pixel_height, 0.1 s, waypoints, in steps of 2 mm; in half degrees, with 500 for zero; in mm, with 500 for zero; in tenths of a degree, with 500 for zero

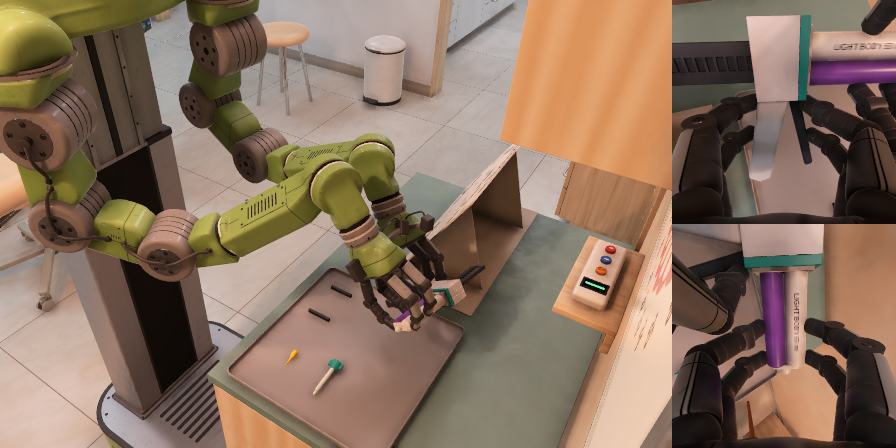R 122 679 628, 50 79 -35, 57 -61 -55, 34, tips 18 -23 146, 18 26 146, -18 27 146, -18 -24 146. L 153 715 719, 35 80 -50, -76 -7 -64, 34, tips 19 20 144, 18 -29 147, -18 -36 147, -18 30 145. Base. Camera 1597, 0 61 79, 100 0 0

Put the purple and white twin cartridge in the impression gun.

R412311459500499499485t501530485i500458479m500457479r499540479 L416292442500502500485t499477490i500545479m500547481r500462485 B500500500
